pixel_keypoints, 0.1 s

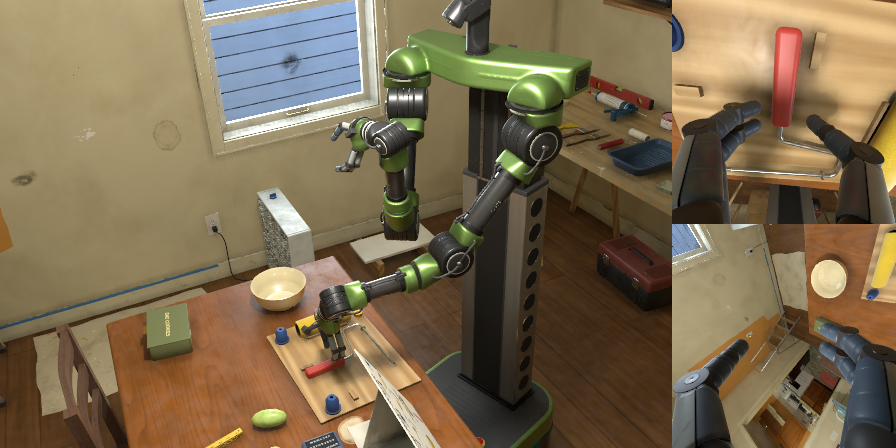R 8 -202 1914, -52 35 78, 23 94 -27, 79, tips 0 -49 146, 12 47 147, -12 47 147. L -13 372 1993, 9 86 51, -44 -42 79, 49, tips 0 34 145, 12 -33 147, -12 -33 147. Base. Camera 2166, -8 -86 -51

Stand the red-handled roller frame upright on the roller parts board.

R525365500497368500506419499t500500500i500500500m500500500 L490639500488676502500698499t500500500i500499500m500499500 B500500500
